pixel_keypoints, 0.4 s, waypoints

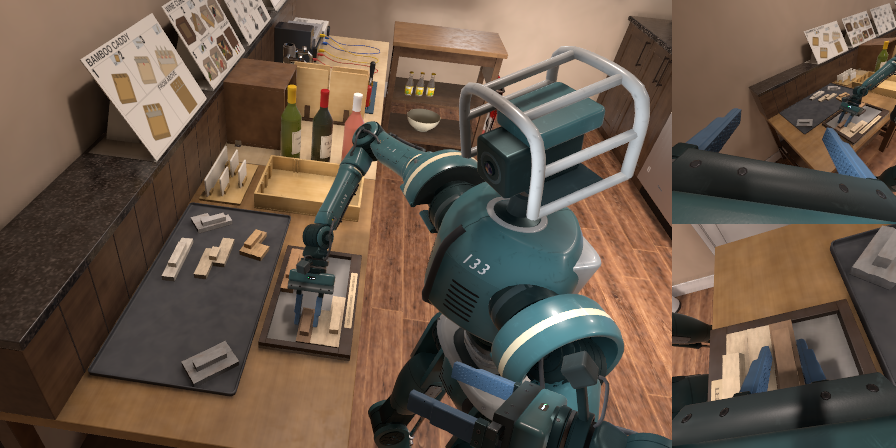R -72 237 1212, -14 99 -6, -99 -13 4, 35. L 123 187 568, -80 -22 56, 58 -3 81, 110. Base. Camera 982, 8 -79 -61

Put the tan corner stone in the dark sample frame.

R474543486481619486455613487 B500500500
